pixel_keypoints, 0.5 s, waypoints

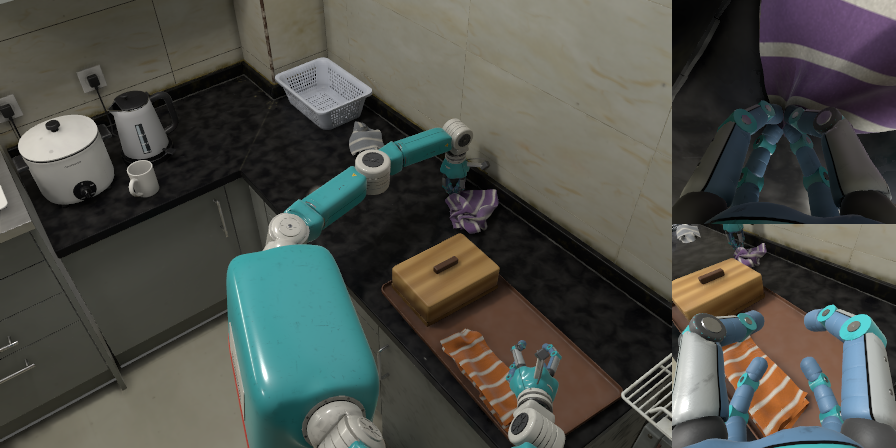R 387 261 1203, 25 -43 87, 67 72 16, 47, tips 0 -30 123, 31 0 123, 0 31 123, -30 0 123. L 362 -105 1881, 9 70 71, 54 56 -63, 3, tips 0 8 123, 8 0 124, 0 -8 124, -7 0 124. Base. Camera 1259, -7 -72 -69

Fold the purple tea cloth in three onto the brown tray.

R696757500682676500705714500t500500500i500500500m500500500r500500500 L617393484617440487614436484t500465468i456500449m500545448r541500450 B500500500
